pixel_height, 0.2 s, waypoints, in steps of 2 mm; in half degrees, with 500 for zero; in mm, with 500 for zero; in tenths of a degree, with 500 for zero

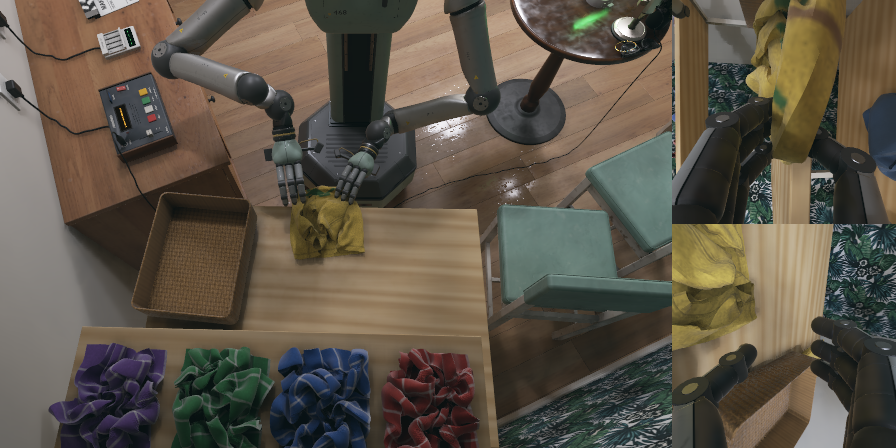R -138 1101 528, 13 56 -82, 9 -83 -56, 50, tips 0 -35 145, 23 33 147, 0 33 147, -23 33 147. L -5 1256 598, -45 10 -89, 5 100 8, 8, tips 0 16 145, 23 -5 147, 0 -10 149, -23 -1 147. Base. Camera 2008, -2 93 38, 100 3 0

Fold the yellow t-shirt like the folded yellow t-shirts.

R293195454500500500499t500500500i500500500m500500500r500500500 L343191376500500500492t500486494i500507497m500513495r500507496 B513503500
